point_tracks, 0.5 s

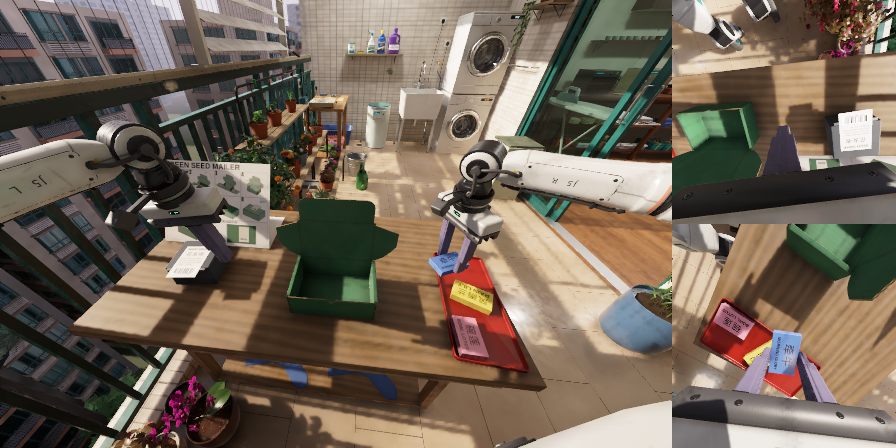R 287 88 559, 11 76 64, -30 -58 75, 49. L -246 69 497, 15 69 71, -99 7 14, 0. Base. Head -18 38. Camera 1363, 0 -79 -62
0: (462.1, 221.1, 0.483)
1: (460.0, 268.3, 0.533)
2: (440.8, 248.8, 0.585)
10: (191.5, 215.2, 0.413)
11: (219.9, 254.3, 0.499)
12: (228.2, 253.8, 0.496)
base: (0.000, 0.000, 0.000)
head: (-0.314, 0.665)

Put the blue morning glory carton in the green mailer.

0: (407.3, 230.2, 0.453)
1: (412.6, 274.4, 0.514)
2: (387.9, 259.2, 0.552)
10: (191.6, 215.4, 0.413)
11: (219.9, 254.4, 0.499)
12: (228.3, 253.9, 0.496)
head: (-0.312, 0.664)
